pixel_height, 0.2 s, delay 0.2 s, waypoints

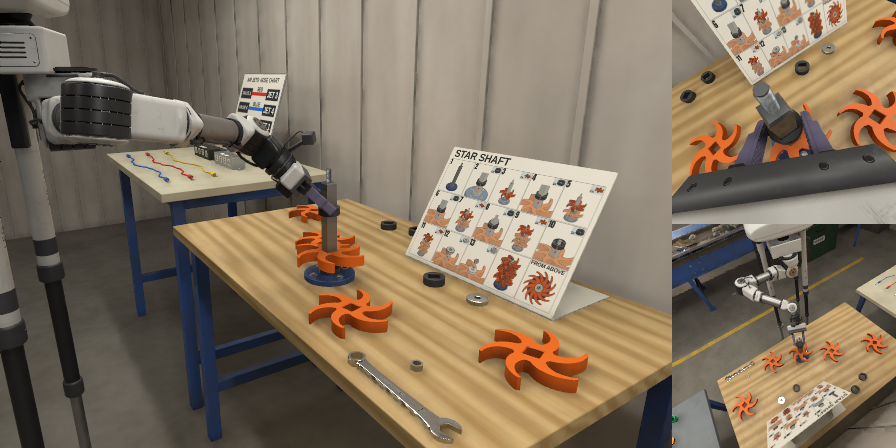R -19 278 1073, 72 69 10, 13 0 -99, 46. Base. Camera 446, 0 29 96, 100 0 0

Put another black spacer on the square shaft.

R327236095499500499489 B500500500
